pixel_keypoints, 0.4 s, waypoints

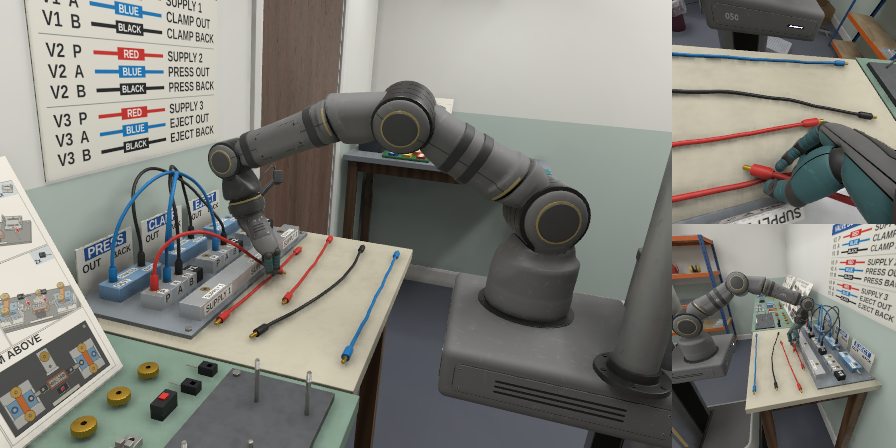R -124 79 930, 0 68 73, 44 66 -61, 5, tips 13 27 105, 13 53 105, 6 37 62. Base. Camera 402, 7 -95 -31

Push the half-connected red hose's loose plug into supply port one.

R429501504433559502436570505t500508500i501494500m500500499
